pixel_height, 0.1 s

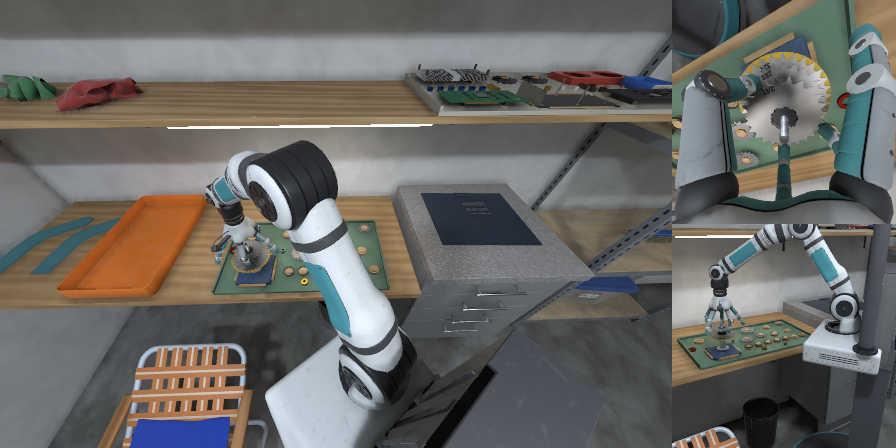R -313 636 502, 0 100 0, -24 0 97, 93, tips 0 -54 147, 98 -31 140, 32 44 147, -32 44 146, -98 -32 140. Base. Camera 781, 0 71 71, 100 0 0

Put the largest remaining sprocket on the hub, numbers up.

R248249142500500500485t500504499i500500500m497496499r502497500l500500500 B500500500
